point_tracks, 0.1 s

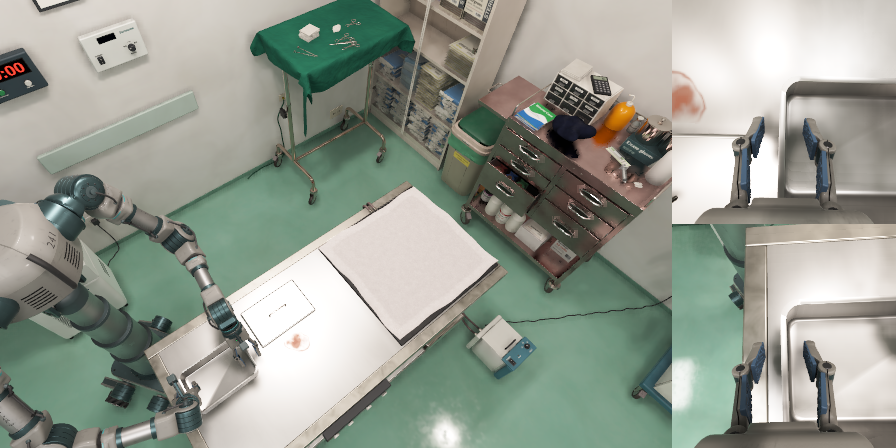R -497 557 1323, -38 6 92, 79 -51 35, 50. L -299 463 1384, 33 83 45, -80 50 -34, 50. Base. Camera 1453, 2 -54 -84
0: (186.5, 403.6, 1.212)
1: (175.6, 397.6, 1.311)
2: (194.9, 383.9, 1.336)
10: (233.5, 332.0, 1.330)
11: (240.1, 362.5, 1.372)
12: (257.6, 350.1, 1.396)
base: (0.000, 0.000, 0.000)

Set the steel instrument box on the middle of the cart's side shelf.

0: (186.5, 403.5, 1.212)
1: (181.2, 393.5, 1.318)
2: (189.4, 387.6, 1.328)
10: (233.5, 331.9, 1.329)
11: (245.2, 358.9, 1.379)
12: (252.7, 353.6, 1.389)
